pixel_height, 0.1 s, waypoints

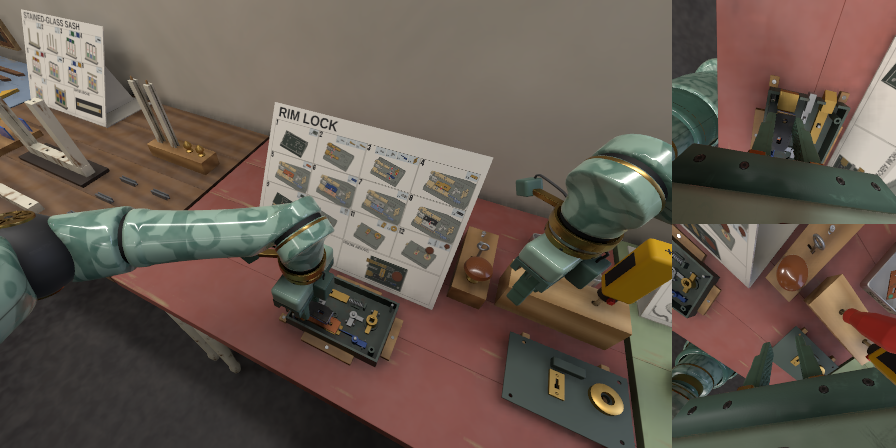R 283 409 237, -1 100 1, 86 0 51, 32. L -50 512 265, -1 100 1, 45 0 89, 24. Base. Head 0 48. Camera 565, 0 74 67, 100 0 0

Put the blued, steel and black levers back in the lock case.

R525288156499500500501 L314307051499499499476 B500500501 E499500
